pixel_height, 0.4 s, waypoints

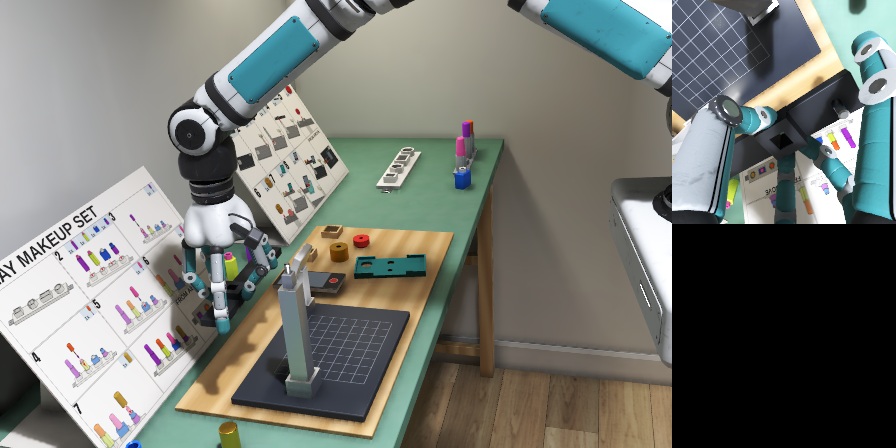R -206 517 932, -1 100 1, -96 -1 29, 29, tips 0 -24 145, 89 -29 145, 11 19 145, -11 19 145, -89 -29 145. Base. Camera 670, -4 42 91, 100 10 0

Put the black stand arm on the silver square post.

R257236257500502499486t500539468i501500500m488465474r512465474l500500500 B500500500
